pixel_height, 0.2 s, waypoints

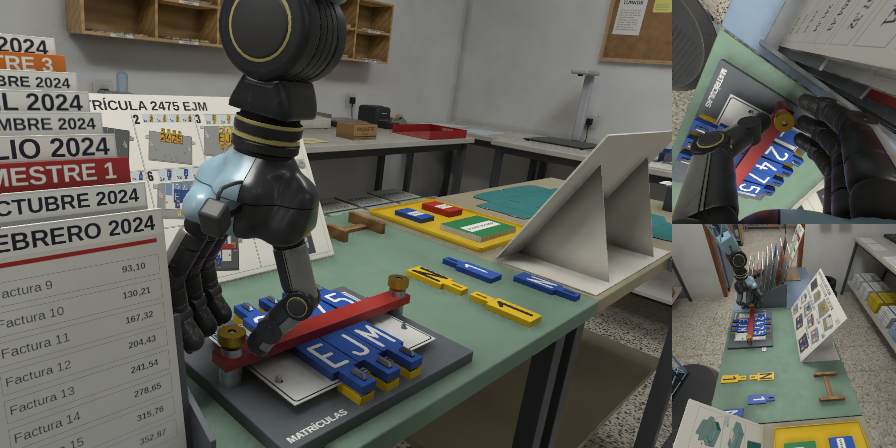R -78 253 468, -13 99 2, -96 -13 26, 34, tips 0 -30 176, 30 25 178, 0 28 178, -30 26 178. Base. Camera 335, 3 29 96, 100 -9 0

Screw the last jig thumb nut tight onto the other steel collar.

R233324082500457501499t500501500i500501500m500499500r500501500 B500500500
